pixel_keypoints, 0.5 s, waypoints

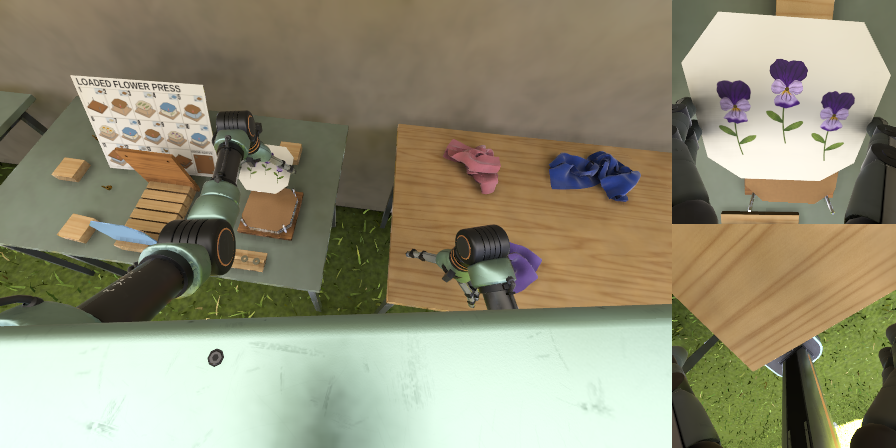R 276 143 720, 1 45 89, 77 57 -29, 126, tips 0 -98 130, 12 96 133, -12 96 132. L -222 -177 857, 4 21 98, 99 14 -7, 126, tips 0 88 138, 12 -86 139, -12 -86 139. Base. Camera 803, 0 -45 -89

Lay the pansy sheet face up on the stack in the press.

R619557499579554499626605499i500501499m500501499 L427387523460417520417409520t500488506i500508504m500509504 B500500500
